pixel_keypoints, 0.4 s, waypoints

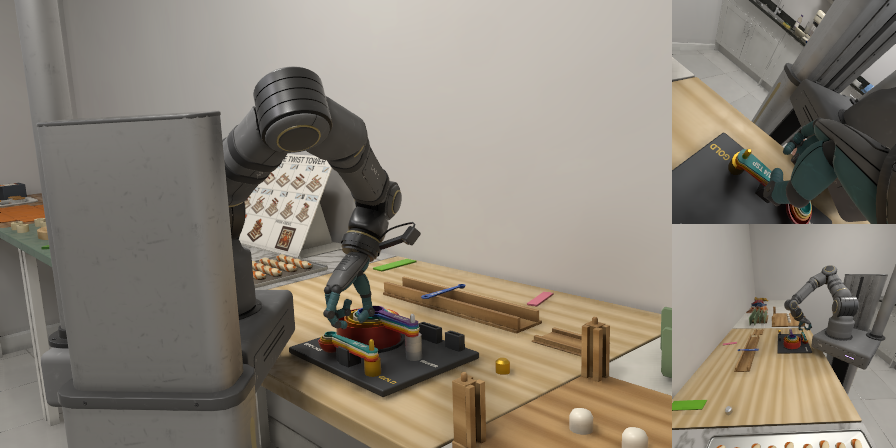R 27 160 1079, 18 98 6, -79 18 -58, 13, tips 14 21 91, 14 57 92, 5 37 62. Base. Camera 444, -6 -98 -19

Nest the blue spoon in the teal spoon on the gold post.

R516520534537625533518633535t500497500i500503500m499500500
